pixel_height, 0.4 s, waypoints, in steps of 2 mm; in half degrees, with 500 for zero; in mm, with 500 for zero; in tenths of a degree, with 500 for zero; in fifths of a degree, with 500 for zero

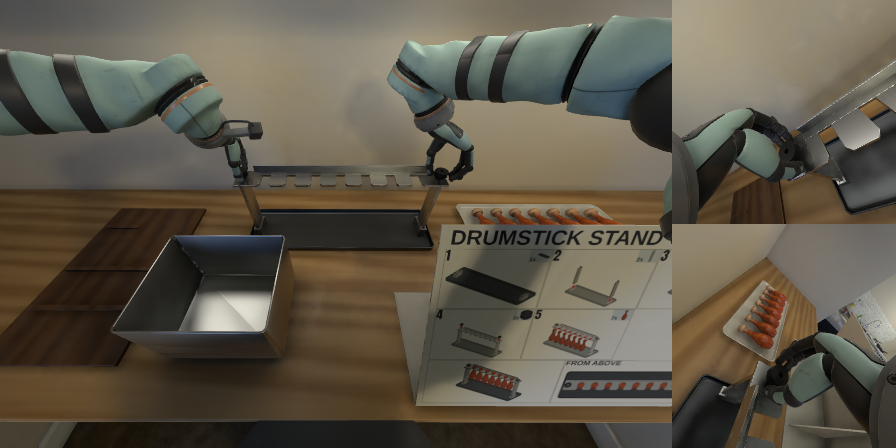R 225 273 403, 0 100 0, 96 0 -27, 30, tips 13 18 104, 20 61 105, 5 61 105. L -202 273 405, 0 100 0, 23 0 -97, 30, tips 13 -18 104, 20 -61 105, 5 -61 105. Base. Head 0 38. Camera 1342, 0 73 68, 100 0 0

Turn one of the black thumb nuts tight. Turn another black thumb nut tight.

R442172534500414500499t500500500i500500500m500500500 L241171535500415501499t501499500m500501500 B500500500
